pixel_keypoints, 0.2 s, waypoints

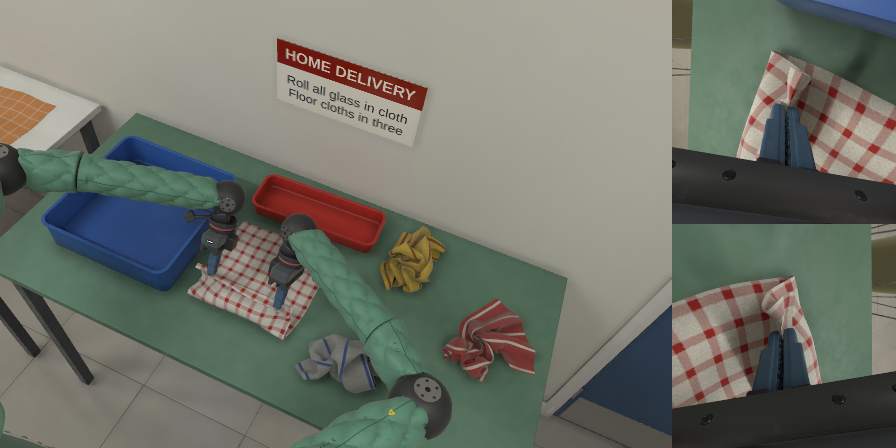R -145 200 1394, -27 87 40, -35 30 -89, 2. L -323 117 1441, -27 87 40, 25 -34 91, 2. Camera 2140, 8 -62 -78

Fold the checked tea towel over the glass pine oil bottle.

R455555507445612508440620503 L387507508380563508376570503
